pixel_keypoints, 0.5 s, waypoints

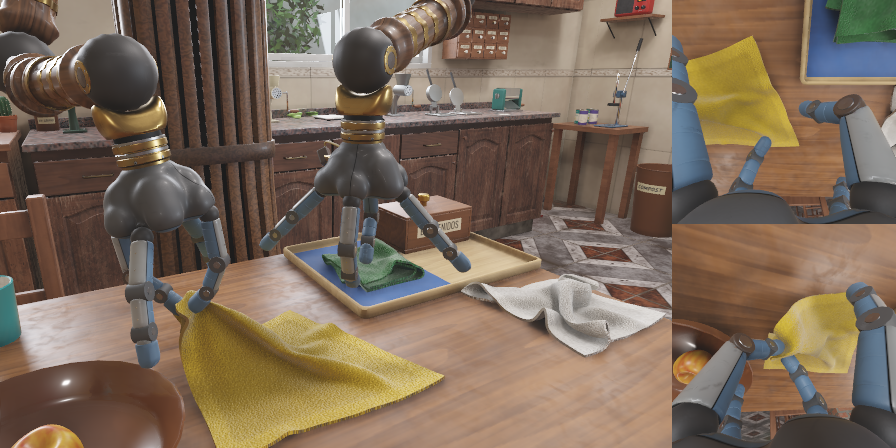R -188 100 592, 18 94 29, 98 -16 -11, 3, tips 0 -13 175, 116 0 177, -3 10 174, -115 0 177. L 35 59 684, 0 95 30, 27 -29 92, 65, tips 0 43 179, 147 0 157, 0 -42 179, -145 0 158. Base. Camera 389, 0 -95 -30

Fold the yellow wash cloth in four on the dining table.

R324481497345616498359612500t500506497i500500500m503491495r500500500 L517445505522547506509580507t500499500i499500500m500501500r499500499 B500500500
